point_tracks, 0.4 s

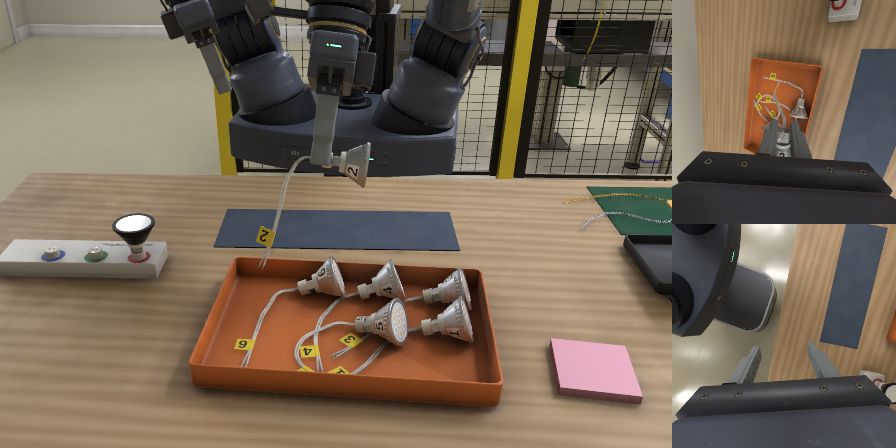R -173 -219 973, 28 81 52, 25 46 -85, 66. L -16 -76 712, -13 99 7, 0 -7 100, 16. Camera 450, 0 -88 -48
0: (187.0, -3.1, 0.911)
1: (216.0, 68.7, 1.010)
2: (221.9, 84.3, 0.936)
10: (334.8, 42.5, 0.703)
11: (320.5, 153.7, 0.730)
12: (319.9, 152.6, 0.694)

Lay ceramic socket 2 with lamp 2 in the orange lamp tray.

0: (185.1, -9.2, 0.924)
1: (194.1, 66.4, 1.020)
2: (198.3, 82.2, 0.946)
10: (329.0, 75.2, 0.661)
11: (325.1, 193.8, 0.669)
12: (323.0, 192.4, 0.649)
